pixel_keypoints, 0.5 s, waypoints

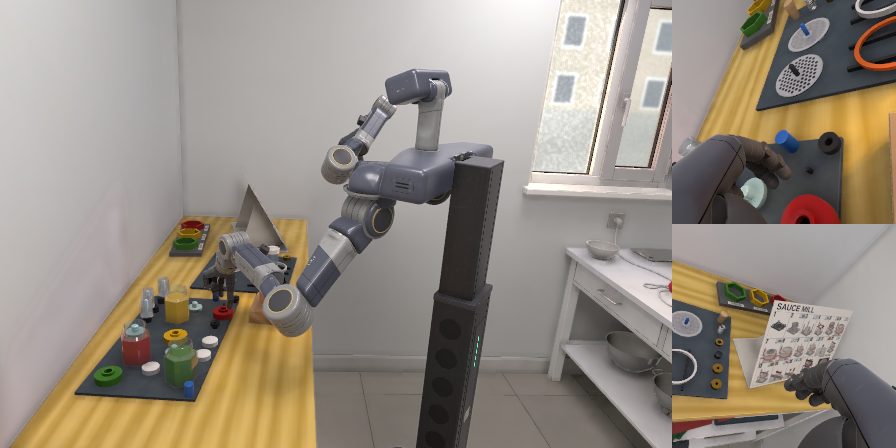R 43 -204 1788, -5 95 30, -85 -20 49, 96, tips 15 -12 123, 21 106 124, 4 106 125, -13 107 122, -28 104 102. L -330 220 1505, -6 95 29, 56 27 -78, 68, tips 15 -5 124, 24 -88 126, 6 -88 126, -9 -40 66, -21 -39 60. Base. Camera 739, 6 -95 -30

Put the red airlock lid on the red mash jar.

R513360500 L387571506394636508383620503t500500500i500500500m500500500r500501499l500500499 B500500500
